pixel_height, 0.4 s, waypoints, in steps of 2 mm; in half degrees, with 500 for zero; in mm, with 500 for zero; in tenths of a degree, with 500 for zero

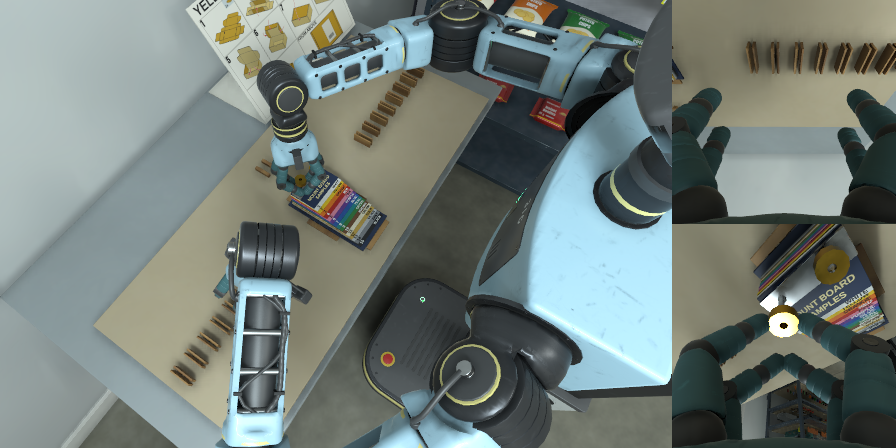R -74 710 403, 7 97 -24, 97 0 25, 18, tips 18 -17 130, 19 17 130, -19 6 126, -19 -6 127. L -149 655 205, -29 94 18, -55 -1 -84, 98, tips 19 57 131, 19 -57 131, -19 -57 132, -19 57 131. Base. Camera 1674, -1 91 41, 100 1 0

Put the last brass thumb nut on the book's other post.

R301188472501500501485t500513496i500479491m500492496r500508496 L250270510500500500501t500501500i500500500m500500500r500500500 B500500500
